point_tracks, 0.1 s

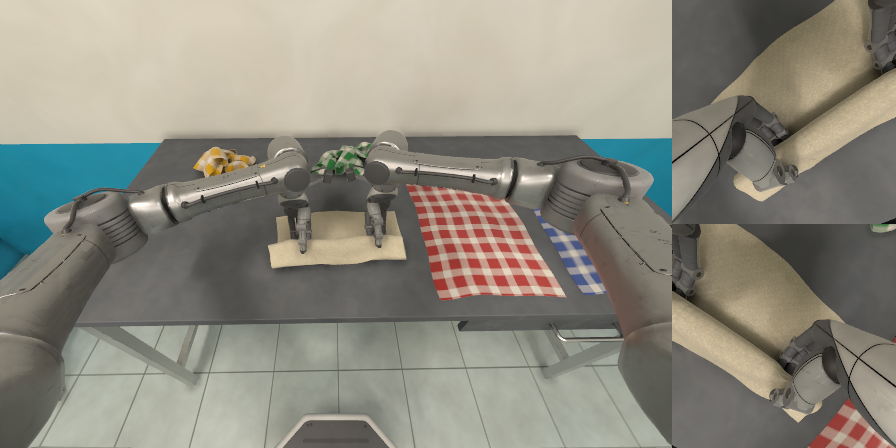R 104 43 700, 6 100 5, -6 -4 100, 29, tips 15 28 135, 25 74 136, 7 73 135, -12 73 131. L -82 57 690, 6 100 4, 6 4 -100, 29, tips 15 -28 134, 25 -73 135, 6 -73 135, -11 -74 131. Base. Head 0 48. Camera 1386, 0 -67 -75
0: (372.2, 193.5, 0.694)
1: (376.8, 240.6, 0.675)
2: (372.9, 238.7, 0.724)
3: (0.015, 0.028, 0.135)
4: (0.025, 0.074, 0.136)
5: (0.007, 0.073, 0.135)
6: (-0.012, 0.073, 0.131)
10: (300.0, 198.5, 0.685)
11: (302.5, 246.5, 0.665)
12: (303.7, 244.2, 0.714)
13: (0.015, -0.028, 0.134)
14: (0.025, -0.073, 0.135)
15: (0.006, -0.073, 0.135)
16: (-0.011, -0.074, 0.131)
base: (0.000, 0.000, 0.000)
head: (0.001, 0.838)

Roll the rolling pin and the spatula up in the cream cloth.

0: (372.3, 192.6, 0.692)
1: (376.9, 240.0, 0.675)
2: (372.7, 237.5, 0.727)
3: (0.015, 0.026, 0.134)
4: (0.025, 0.077, 0.135)
5: (0.007, 0.076, 0.135)
6: (-0.012, 0.077, 0.131)
10: (300.2, 197.1, 0.683)
11: (302.5, 245.4, 0.663)
12: (303.7, 242.4, 0.718)
13: (0.014, -0.025, 0.134)
14: (0.025, -0.076, 0.135)
15: (0.006, -0.079, 0.135)
16: (-0.011, -0.077, 0.131)
head: (-0.001, 0.837)
